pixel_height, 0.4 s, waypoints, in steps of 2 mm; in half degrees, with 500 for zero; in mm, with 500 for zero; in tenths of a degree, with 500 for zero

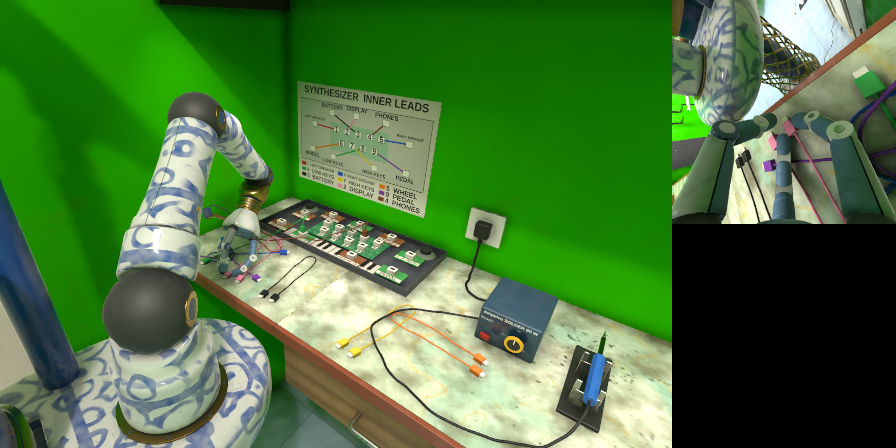R -244 526 743, -21 66 -72, 18 75 63, 21, tips 0 -18 147, 16 9 147, -16 9 146. Base. Camera 1427, 1 47 88, 100 -3 0

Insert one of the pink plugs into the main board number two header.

R226268449500514501499t500499500i500500500m500500500 B500500500
